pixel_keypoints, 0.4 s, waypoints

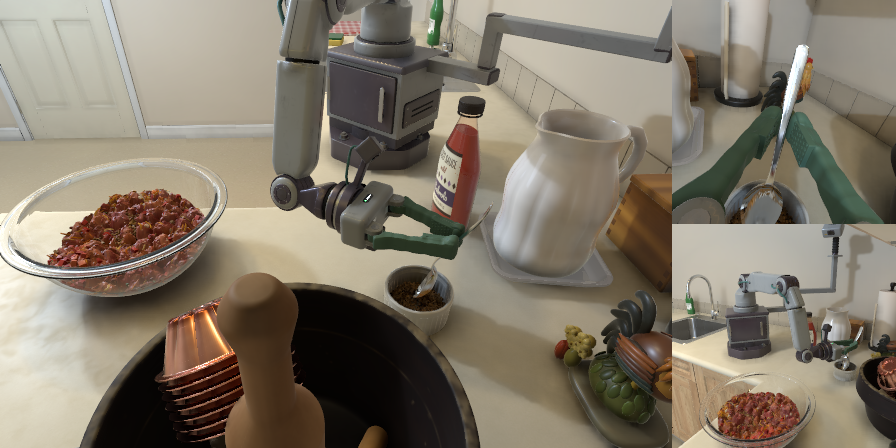R 130 18 480, 87 29 -40, -49 56 -66, 7. Camera 432, 1 -81 -59

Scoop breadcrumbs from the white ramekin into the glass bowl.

R522495509616532502611550515
